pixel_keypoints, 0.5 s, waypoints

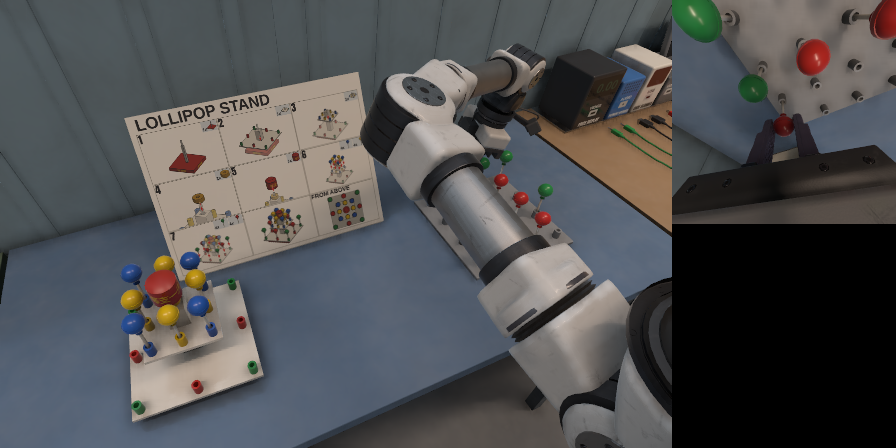R 258 -112 872, -26 70 67, 15 71 -69, 26. Base. Camera 636, -2 -70 -72

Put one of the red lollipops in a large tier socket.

R651327467617397468624415472 B500500500
